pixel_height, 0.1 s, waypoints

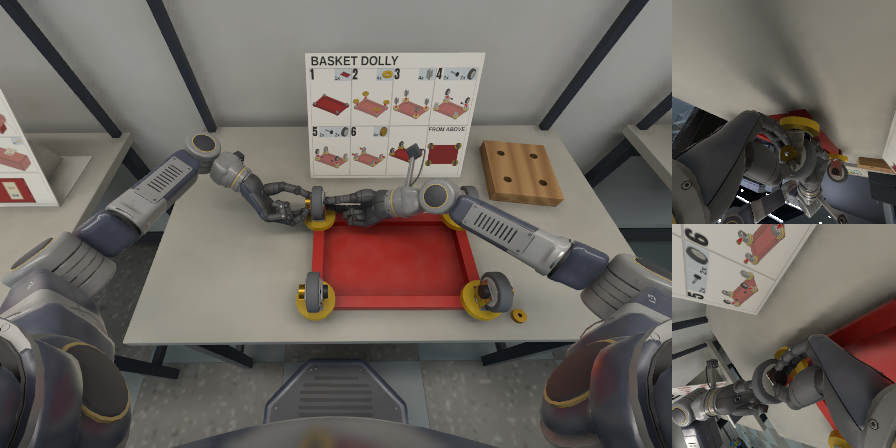R -10 512 388, -100 0 -1, 0 90 43, 18, tips 14 29 124, 24 62 125, 7 63 125, -10 43 56, -22 42 51. L -72 513 387, 100 0 1, 0 -83 56, 21, tips 16 -29 124, 24 -65 124, 6 -64 124, -10 -41 64, -21 -40 58. Base. Head 0 57. Camera 598, 0 84 54, 100 0 0

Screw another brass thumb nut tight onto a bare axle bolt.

R330201086414500499486t502517495i498492498m500491496r501499500l501499500 L303202085587500501485t500485496i499505499m499507498r500500496l501499497 B500500500 E501497
